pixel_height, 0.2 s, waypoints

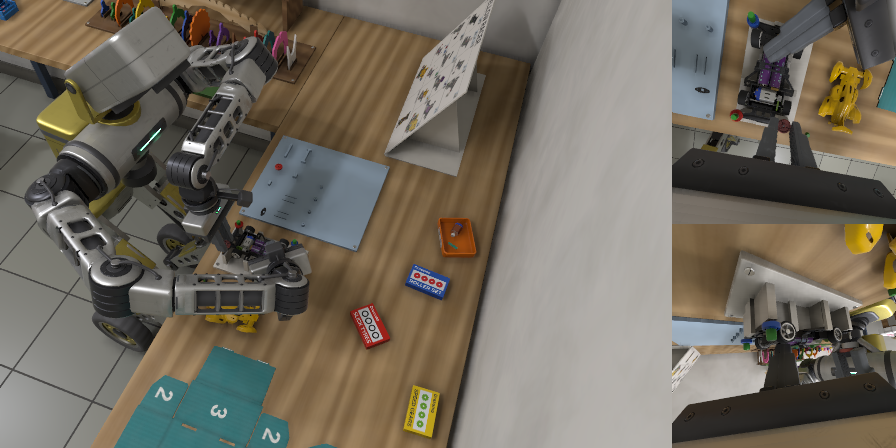R -84 962 616, -24 54 81, -93 10 -35, 0. L -182 949 619, 20 98 -7, -33 0 -94, 17. Base. Camera 1034, 4 82 58, 100 -5 0

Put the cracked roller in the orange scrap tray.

R270251057496500502500 L243234083498500493483 B500500500
